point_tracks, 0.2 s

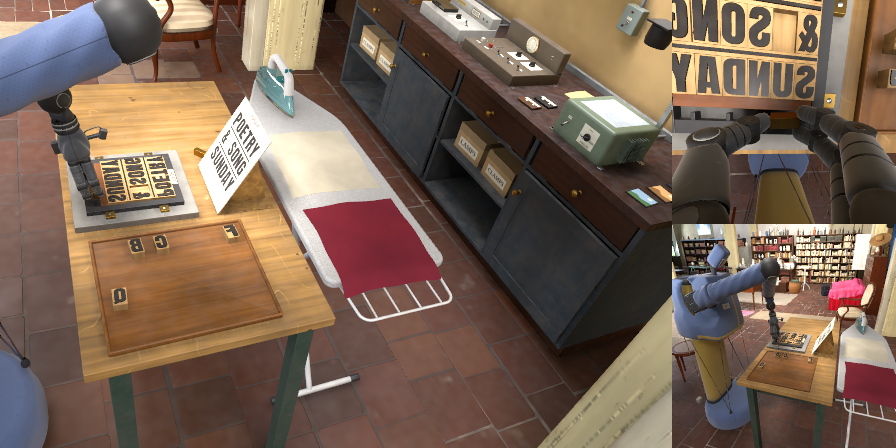R -653 -99 1467, 5 76 65, 41 57 -71, 31, tips 0 -29 176, 15 26 177, -15 23 177. Base. Camera 1917, 18 -74 -64
0: (75.1, 148.0, 1.390)
1: (90.4, 181.1, 1.485)
2: (92.1, 191.1, 1.449)
3: (0.000, -0.029, 0.176)
4: (0.015, 0.026, 0.177)
5: (-0.015, 0.023, 0.177)
base: (0.000, 0.000, 0.000)

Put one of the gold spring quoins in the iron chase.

0: (73.3, 149.7, 1.394)
1: (90.1, 183.8, 1.485)
2: (91.4, 190.8, 1.460)
3: (0.000, -0.022, 0.174)
4: (0.015, 0.019, 0.175)
5: (-0.015, 0.020, 0.176)
